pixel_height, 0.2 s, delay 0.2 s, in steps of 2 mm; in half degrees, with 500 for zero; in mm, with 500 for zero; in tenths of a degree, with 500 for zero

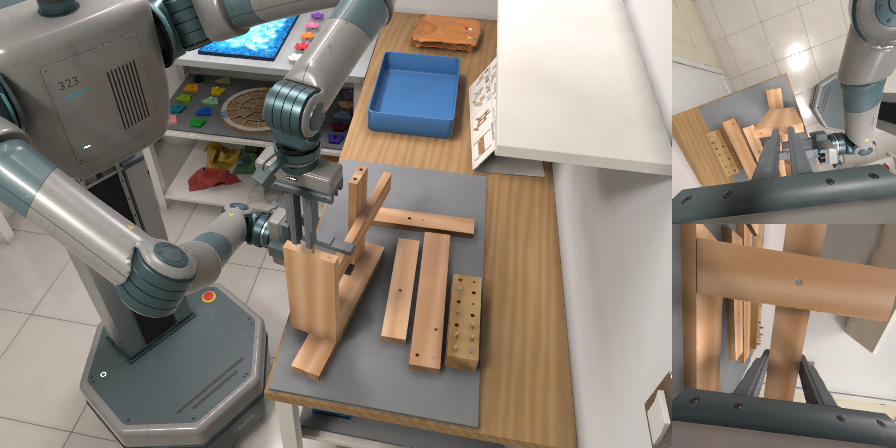R 15 869 769, 91 0 -41, 0 -100 0, 50. L -62 716 684, 0 100 -1, -92 0 39, 15. Base. Camera 1818, -1 71 71, 100 1 0

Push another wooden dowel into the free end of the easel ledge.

R347258475499500500490 L303244540500500501501 B500500500
